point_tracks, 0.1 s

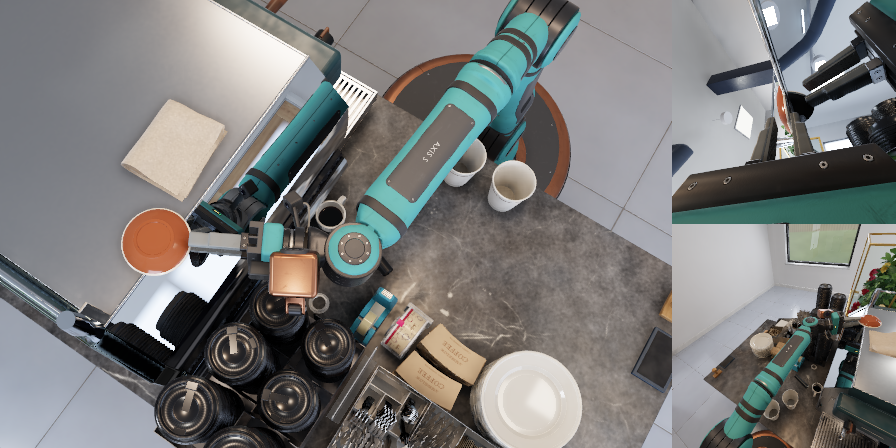R -200 27 981, -99 -9 -8, -10 29 95, 20. Camera 1360, 0 -29 -96
0: (280.1, 248.4, 0.991)
1: (196.1, 237.8, 0.962)
2: (198.5, 245.0, 1.000)

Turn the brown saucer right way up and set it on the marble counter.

0: (271.7, 247.9, 0.990)
1: (187.4, 237.3, 0.961)
2: (190.1, 244.5, 0.999)
